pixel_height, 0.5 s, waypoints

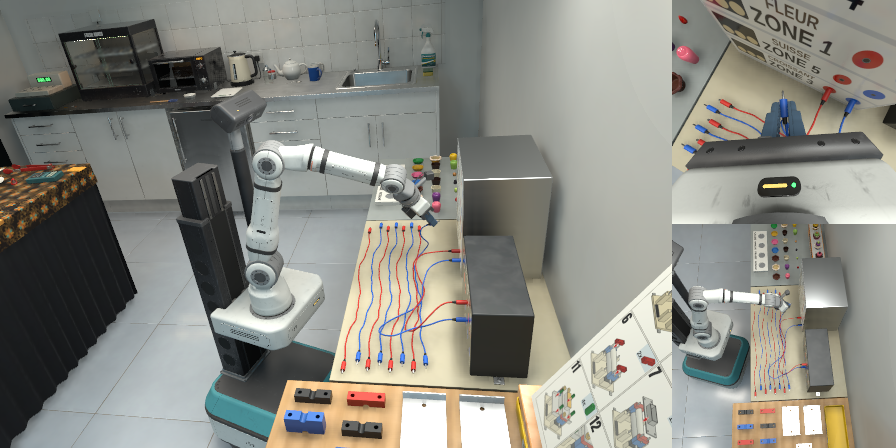R 223 787 1361, 52 82 22, 38 1 -92, 11. Base. Camera 909, -5 49 87, 99 11 0

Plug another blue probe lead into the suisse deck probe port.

R437238112499556500490
